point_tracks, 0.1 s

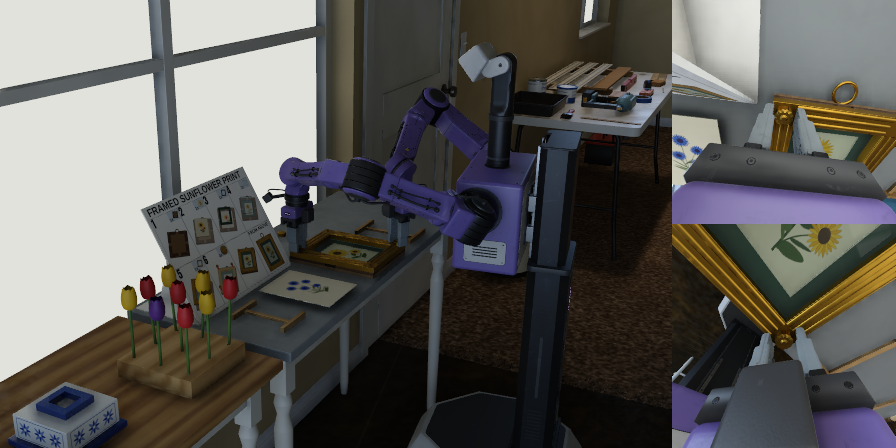R 176 45 2367, 0 94 33, -56 -28 78, 34. L -107 60 2322, 0 94 34, 50 -29 81, 30. Base. Camera 881, 0 -94 -34
0: (397.8, 198.7, 2.327)
1: (402.4, 241.6, 2.346)
2: (390.8, 236.0, 2.389)
10: (296.0, 203.7, 2.282)
11: (301.4, 241.7, 2.343)
12: (291.8, 247.2, 2.302)
base: (0.000, 0.000, 0.000)

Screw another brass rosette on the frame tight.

0: (397.8, 198.9, 2.327)
1: (397.7, 241.3, 2.350)
2: (395.4, 236.7, 2.385)
10: (296.0, 203.8, 2.282)
11: (301.6, 243.5, 2.330)
12: (291.5, 245.7, 2.314)
